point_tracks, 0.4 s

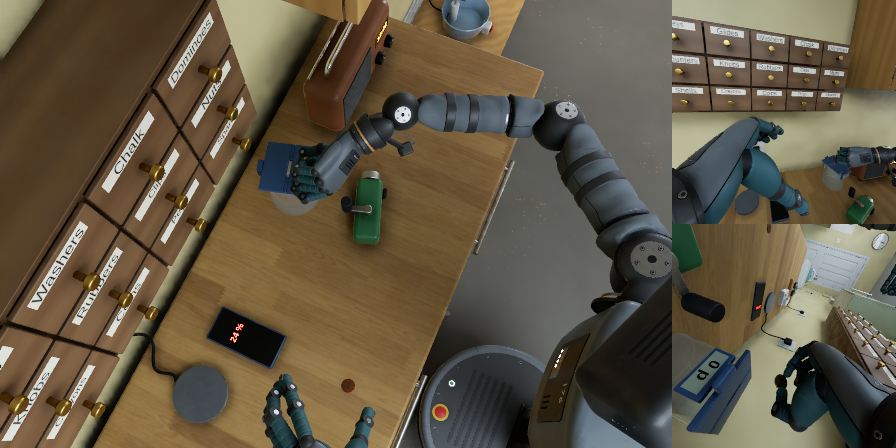R -78 -90 1067, -88 -4 48, -20 94 -28, 8, tips 17 30 106, 18 63 108, 6 44 68, -10 41 59, -22 41 54. L -12 218 745, 0 -55 84, 88 39 26, 96, tips 15 12 123, 21 -106 124, 4 -106 125, -13 -107 122, -28 -104 102. Camera 1170, -5 -32 -95
0: (351.4, 172.4, 1.010)
1: (292.6, 165.0, 1.071)
2: (289.1, 179.5, 1.063)
3: (0.017, 0.030, 0.106)
4: (0.018, 0.063, 0.108)
5: (0.006, 0.044, 0.068)
6: (-0.010, 0.041, 0.059)
7: (-0.022, 0.041, 0.054)
10: (324.4, 489.8, 0.644)
11: (366.4, 414.7, 0.760)
12: (282.7, 385.4, 0.730)
13: (0.015, 0.012, 0.123)
14: (0.021, -0.106, 0.124)
15: (0.004, -0.106, 0.125)
16: (-0.013, -0.107, 0.122)
17: (-0.028, -0.104, 0.102)

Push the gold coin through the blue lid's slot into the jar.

0: (342.2, 154.6, 1.041)
1: (280.2, 146.3, 1.085)
2: (277.7, 159.5, 1.079)
3: (0.017, 0.031, 0.106)
4: (0.018, 0.060, 0.107)
7: (-0.021, 0.041, 0.054)
10: (324.6, 490.2, 0.644)
11: (366.4, 414.9, 0.760)
12: (282.8, 385.6, 0.729)
